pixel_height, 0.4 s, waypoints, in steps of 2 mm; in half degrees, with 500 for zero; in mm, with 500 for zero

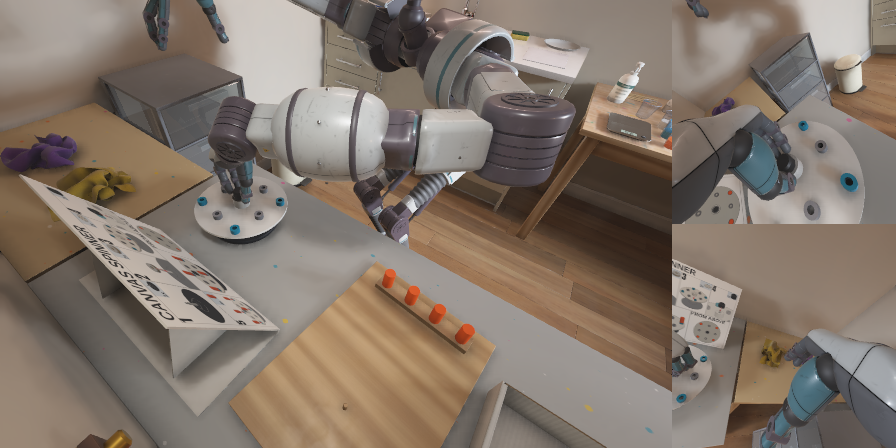R -330 245 830, 0 100 0, -88 0 -48, 119, tips 21 -14 152, 30 130 154, 6 130 155. L -210 502 581, 1 100 0, 67 -1 -74, 34, tips 22 -30 153, 33 -85 155, 9 -85 154. Camera 1405, 4 72 69, 100 -6 0

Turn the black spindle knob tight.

R192037580i500500500m500500500 L238189452500458501492t500496500i500506500m500504500
